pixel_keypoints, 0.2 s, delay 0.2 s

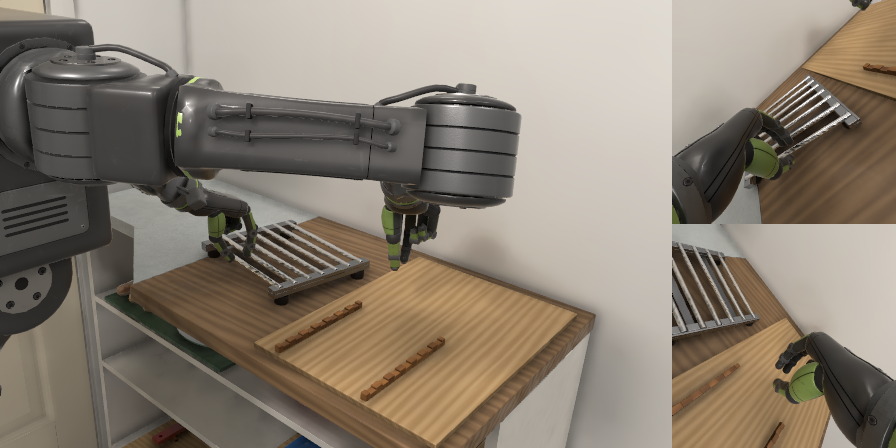R 95 53 990, -4 93 37, 32 -34 89, 13, tips 15 33 124, 23 61 125, 7 62 125, -10 40 66, -21 39 59. L -175 49 1124, 12 87 48, -77 39 -51, 17, tips 15 -33 124, 24 -61 125, 7 -69 130, -10 -40 66, -21 -39 60. Base. Camera 524, 4 -93 -37

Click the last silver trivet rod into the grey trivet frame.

R566440499557556497562542501t500500500i500500500m500500500r500499499l500500500 L401452519399549512415541511t500500500i500499500m499507495r500500500l501500500 B500500500
